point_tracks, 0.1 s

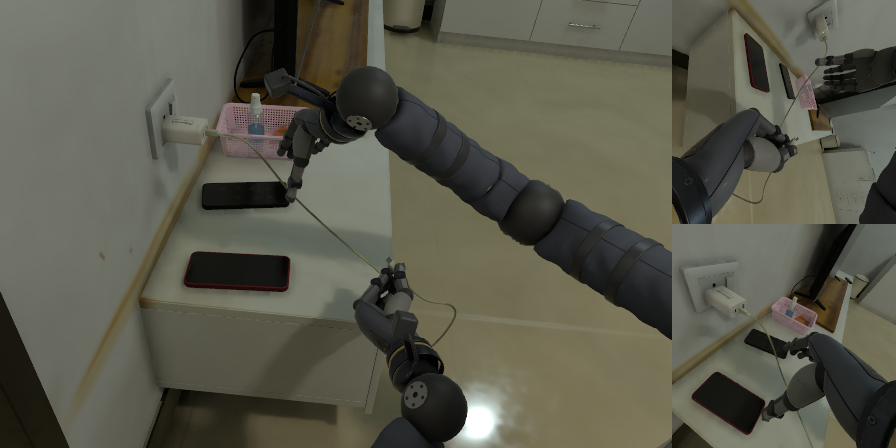R -72 -81 798, -41 71 57, -14 -67 73, 96, tips 15 -9 124, 21 102 125, 4 103 125, -12 103 121, -28 100 105. L 90 74 763, 39 -60 69, 87 0 -49, 0, tips 25 -43 123, 21 -56 127, 4 -46 124, -11 -42 118, -27 -49 109. Camera 983, 9 -78 -62
0: (318.8, 102.9, 0.729)
1: (290.9, 193.4, 0.755)
2: (285.0, 148.1, 0.840)
3: (0.015, -0.009, 0.124)
4: (0.021, 0.102, 0.125)
5: (0.004, 0.103, 0.125)
6: (-0.012, 0.103, 0.121)
7: (-0.028, 0.100, 0.105)
10: (367.9, 336.5, 0.679)
11: (403.2, 274.4, 0.758)
12: (390.4, 273.8, 0.767)
13: (0.025, -0.043, 0.123)
14: (0.021, -0.056, 0.127)
15: (0.004, -0.046, 0.124)
16: (-0.011, -0.042, 0.118)
17: (-0.027, -0.049, 0.109)

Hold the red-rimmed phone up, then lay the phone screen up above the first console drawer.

0: (309.5, 118.0, 0.688)
1: (282.6, 214.0, 0.714)
2: (278.5, 165.0, 0.800)
4: (0.021, 0.101, 0.125)
7: (-0.028, 0.101, 0.104)
10: (370.4, 344.0, 0.677)
11: (407.3, 280.6, 0.753)
12: (394.4, 279.5, 0.763)
13: (0.024, -0.089, 0.088)
14: (0.018, -0.021, 0.108)
15: (0.006, -0.036, 0.117)
16: (-0.012, -0.041, 0.118)
17: (-0.027, -0.048, 0.109)
